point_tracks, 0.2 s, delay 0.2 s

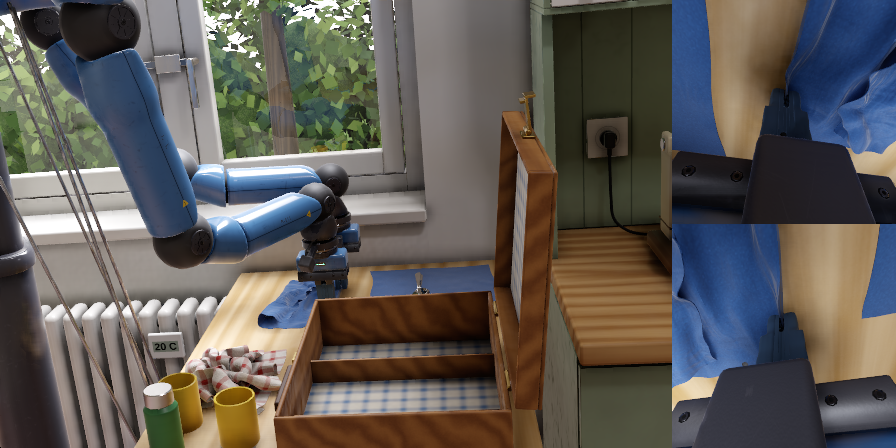R -15 172 1703, 10 95 28, 99 -7 -13, 2. L 12 124 1853, 10 95 29, -99 7 13, 2. Base. Camera 659, -10 -95 -28
0: (320.6, 252.8, 1.669)
1: (321.6, 310.5, 1.705)
2: (332.7, 309.9, 1.702)
10: (334.8, 227.8, 1.819)
11: (335.4, 281.4, 1.855)
12: (345.8, 280.7, 1.852)
base: (0.000, 0.000, 0.000)

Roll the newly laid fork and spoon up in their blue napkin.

0: (320.1, 252.9, 1.670)
1: (319.9, 310.7, 1.706)
2: (332.4, 310.1, 1.702)
10: (333.5, 228.0, 1.820)
11: (333.4, 281.5, 1.856)
12: (344.5, 281.0, 1.853)
